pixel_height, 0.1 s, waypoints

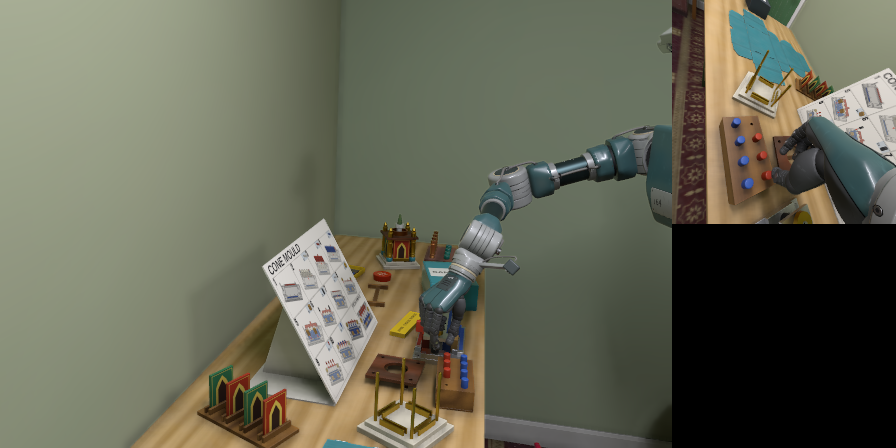R 236 524 1163, 0 100 0, -82 0 -58, 11, tips 15 29 124, 15 66 126, 6 43 74, -10 40 66, -22 39 59. Base. Camera 617, 1 24 97, 100 -3 0

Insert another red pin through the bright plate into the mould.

R447355084500502500499t500500500i500500500m500500500r500500499l500500500 B500500500
